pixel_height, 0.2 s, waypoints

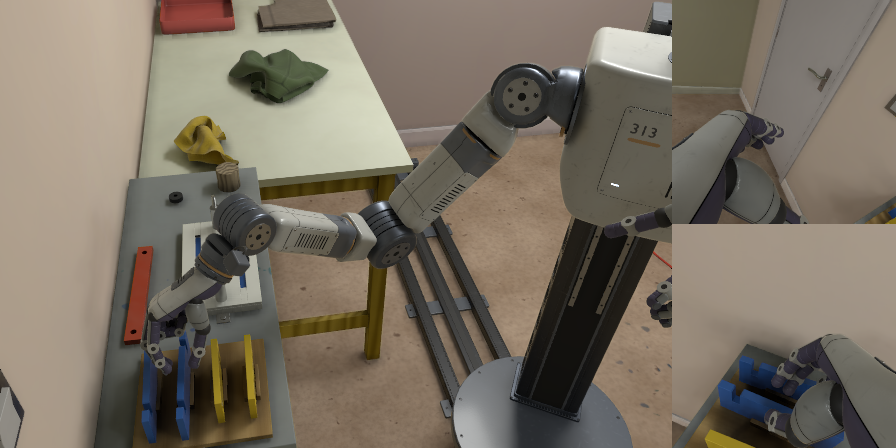R -222 718 543, 2 90 -44, -98 -8 -20, 22, tips 15 28 125, 24 65 125, 6 65 125, -10 40 66, -21 39 60. L 332 453 475, -83 56 -4, -3 3 100, 96, tips 15 12 123, 21 -106 124, 4 -106 125, -13 -107 122, -28 -104 102. Base. Camera 811, 1 64 77, 100 -1 0

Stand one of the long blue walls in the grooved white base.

R181367075499499501501t500500500i500500500m500500500l501500500 L636263358 B500500500
